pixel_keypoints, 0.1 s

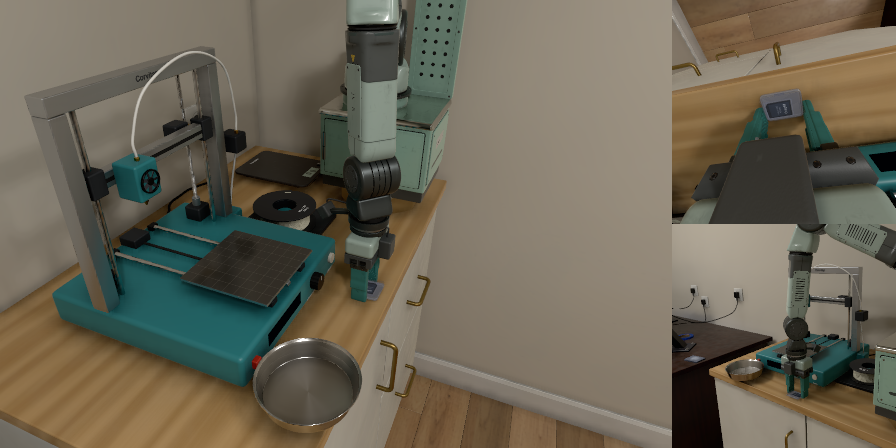R 53 112 865, -2 85 52, -39 47 -79, 49. Camera 558, 2 -85 -52

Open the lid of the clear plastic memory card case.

R531508500535570507519609494
